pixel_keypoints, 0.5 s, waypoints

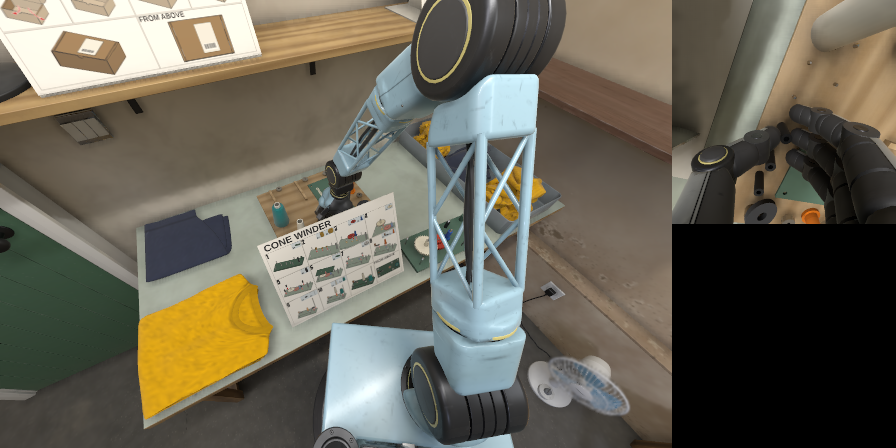R -10 -10 955, -11 51 85, -75 -60 27, 9, tips 0 -16 175, 30 14 177, 0 17 179, -30 14 177. Base. Camera 1595, 0 -59 -81

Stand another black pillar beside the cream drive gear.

R505454472502486477500482474t500503499i500498500m500494498r500499500 B500500500
